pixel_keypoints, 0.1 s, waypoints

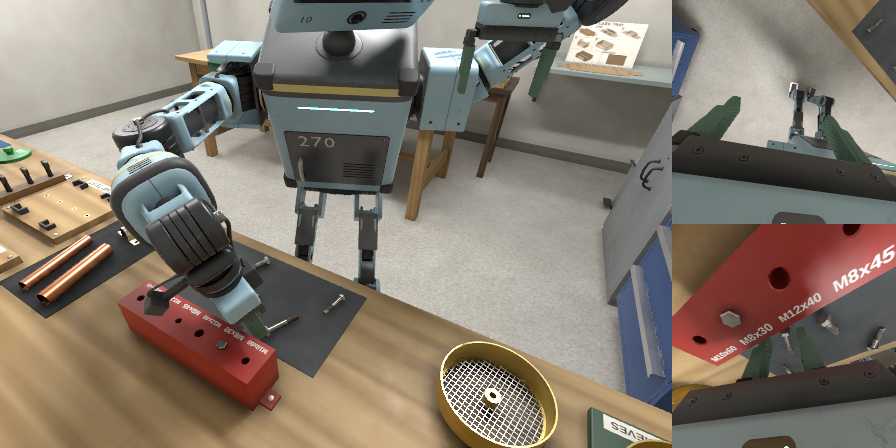R -132 156 563, 20 68 70, -62 -47 63, 34. L 275 -232 600, -2 82 58, -100 -7 5, 110. Base. Camera 504, 2 -82 -58

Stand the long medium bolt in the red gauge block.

R393591534430669528414637527 L683171500 B500500500
